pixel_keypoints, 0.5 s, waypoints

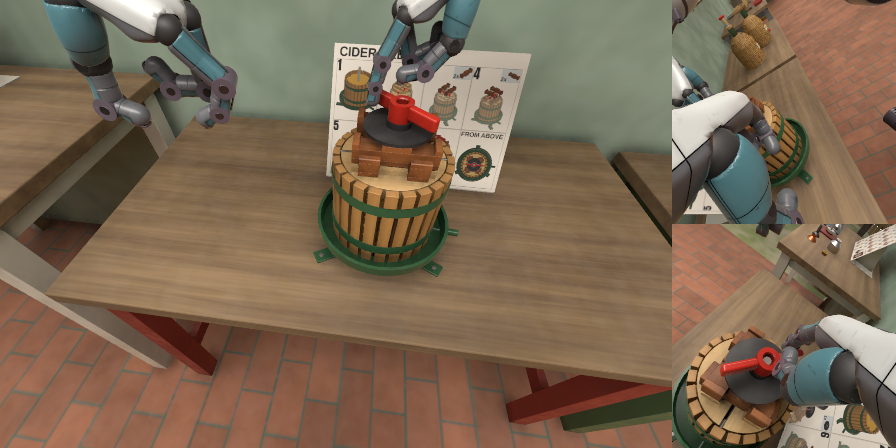R 133 -199 421, 14 66 74, -99 2 16, 0, tips 44 95 117, 41 138 149, 7 50 80. L -170 -107 314, 0 64 76, -100 -3 2, 30, tips 24 -23 134, 24 -93 136, 9 -55 93. Base. Camera 505, 0 -64 -76

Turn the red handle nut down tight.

R609137524604286520591287520t500500500i498499500m500500501 L278141498321349499363350499t500500500i500500500m500500500 B500500500
